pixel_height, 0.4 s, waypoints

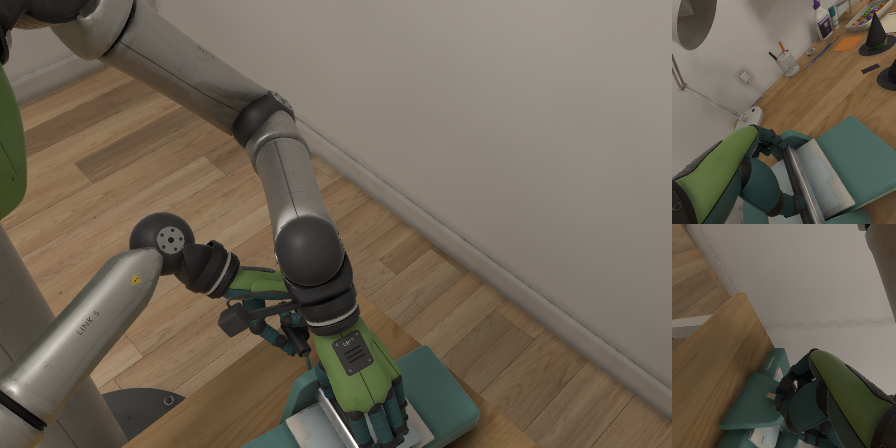R -50 738 438, 35 76 -55, 85 -1 53, 0, tips 16 38 119, 18 51 124, 6 45 62, -10 43 56, -22 42 51. L 14 729 335, 0 100 0, -53 0 85, 74, tips 15 -5 125, 21 -94 126, 4 -95 126, -13 -97 122, -28 -96 107. Camera 849, 0 75 66, 100 0 0

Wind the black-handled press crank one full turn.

R290336115500500501510t499488502i498514502m500499504r500498503l500499503 L347415117500500499522t501523495i500487498m500488499r500490500l499492496
